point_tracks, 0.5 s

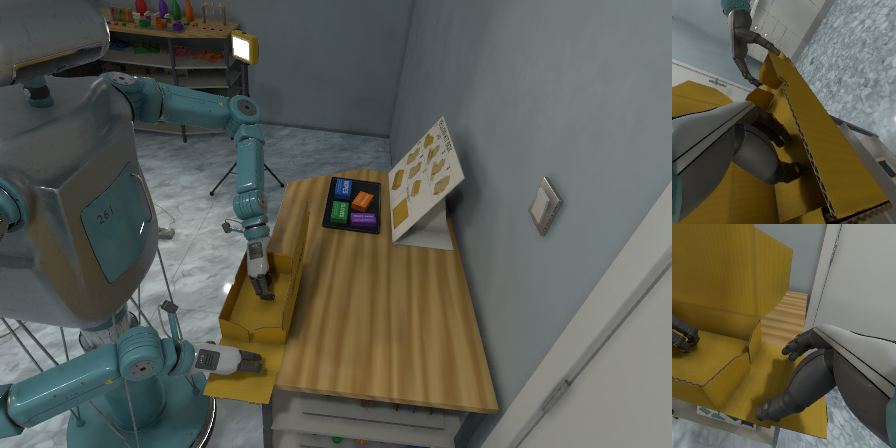R -218 283 867, 5 30 95, 98 19 -11, 84, tips 15 -3 124, 21 97 126, 4 96 125. L -177 167 1054, 23 76 60, -8 -60 79, 38, tips 15 -20 124, 21 -72 125, 4 -73 126. Base. Camera 818, 9 -78 -62
0: (214.6, 355.6, 0.752)
1: (210.6, 349.3, 0.873)
2: (256.6, 360.1, 0.861)
3: (0.015, -0.003, 0.124)
4: (0.021, 0.097, 0.126)
5: (0.004, 0.096, 0.125)
10: (250.7, 254.1, 0.982)
11: (267.6, 279.2, 1.077)
12: (266.4, 295.3, 1.031)
13: (0.015, -0.020, 0.124)
14: (0.021, -0.072, 0.125)
15: (0.004, -0.073, 0.126)
base: (0.000, 0.000, 0.000)

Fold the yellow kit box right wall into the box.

0: (174.9, 394.3, 0.710)
1: (190.4, 361.7, 0.839)
2: (234.3, 382.2, 0.813)
3: (0.015, -0.004, 0.124)
4: (0.021, 0.098, 0.125)
5: (0.004, 0.098, 0.125)
10: (250.9, 257.7, 0.987)
11: (267.5, 280.3, 1.088)
12: (266.1, 299.3, 1.036)
13: (0.016, -0.020, 0.125)
14: (0.024, -0.088, 0.126)
